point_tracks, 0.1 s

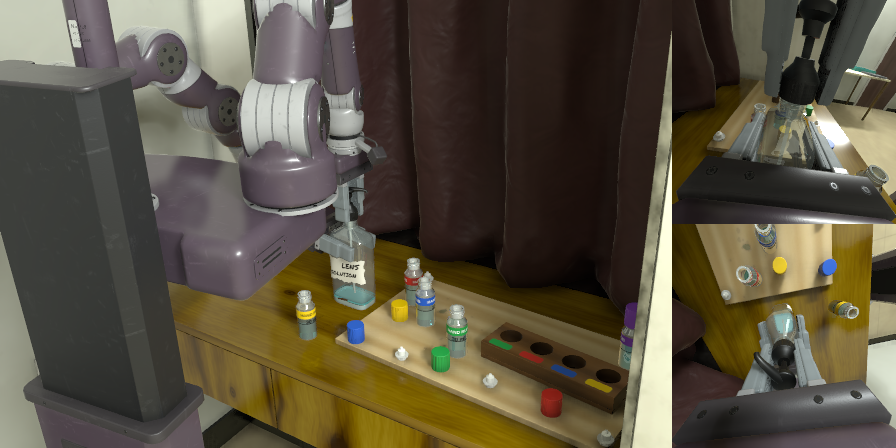R 25 -24 1411, 6 91 41, -64 35 -68, 30. L 43 43 1430, 77 35 -54, -64 36 -68, 56. Base. Camera 770, -6 -91 -42
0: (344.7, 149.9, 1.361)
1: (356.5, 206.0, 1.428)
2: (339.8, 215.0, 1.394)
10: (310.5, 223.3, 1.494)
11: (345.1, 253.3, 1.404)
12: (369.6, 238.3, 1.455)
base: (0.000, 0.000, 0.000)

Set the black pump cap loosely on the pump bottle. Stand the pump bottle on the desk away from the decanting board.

0: (344.8, 150.9, 1.362)
1: (355.6, 207.4, 1.426)
2: (340.9, 215.3, 1.396)
10: (310.4, 223.3, 1.494)
11: (346.4, 252.7, 1.407)
12: (368.0, 239.6, 1.453)
